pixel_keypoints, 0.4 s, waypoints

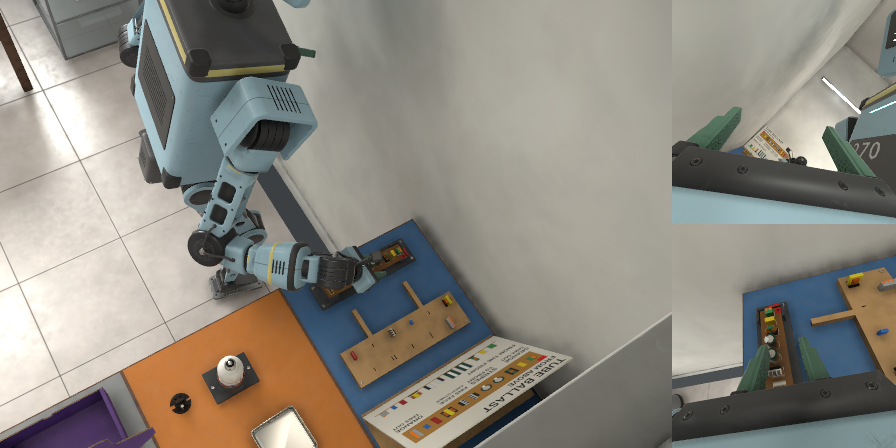R 104 111 1744, 54 -1 84, 52 79 -33, 40. L -108 -473 1844, 76 29 -59, -64 12 -76, 110. Base. Camera 2464, 13 -45 -88

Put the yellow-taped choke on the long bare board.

R568601507584579505597607505 L430234500 B500500500
